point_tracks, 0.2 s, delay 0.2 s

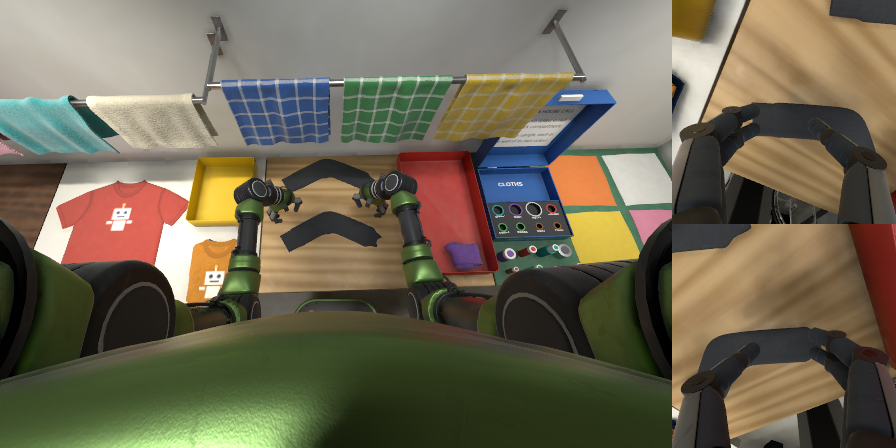R 122 -58 986, 0 36 93, 91 39 -15, 53, tips 0 -36 146, 12 35 147, -12 35 147. L -180 -39 979, 0 36 93, 87 -46 18, 53, tips 0 36 146, 12 -34 147, -12 -34 146. Base. Head 0 69. Camera 1015, 0 -36 -93
0: (371.8, 192.4, 0.874)
1: (358.6, 203.6, 0.991)
2: (376.9, 211.2, 0.980)
3: (0.000, -0.036, 0.146)
4: (0.012, 0.035, 0.147)
5: (-0.012, 0.035, 0.147)
10: (279.8, 197.8, 0.867)
11: (294.9, 207.9, 0.985)
12: (277.2, 216.9, 0.972)
13: (0.000, 0.036, 0.146)
14: (0.012, -0.034, 0.147)
15: (-0.012, -0.034, 0.146)
base: (0.000, 0.000, 0.000)
head: (0.001, 1.199)

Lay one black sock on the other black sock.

0: (371.9, 192.8, 0.872)
1: (358.7, 204.0, 0.990)
2: (376.9, 211.5, 0.979)
3: (0.000, -0.035, 0.146)
4: (0.012, 0.034, 0.147)
10: (279.7, 198.1, 0.865)
11: (294.8, 208.1, 0.984)
12: (277.0, 217.2, 0.971)
14: (0.012, -0.035, 0.147)
15: (-0.012, -0.034, 0.147)
base: (0.047, 0.000, -0.002)
head: (0.002, 1.197)
